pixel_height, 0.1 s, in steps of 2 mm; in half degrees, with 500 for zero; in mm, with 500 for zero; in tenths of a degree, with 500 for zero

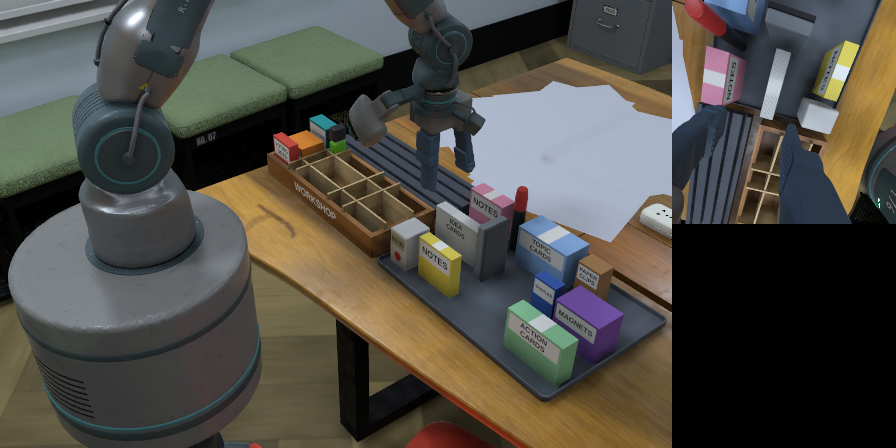R 138 659 1046, -1 100 1, -83 0 -55, 65. Base. Camera 1556, -2 58 82, 100 3 0

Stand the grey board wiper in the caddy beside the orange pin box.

R453196448499500499500 B500500500
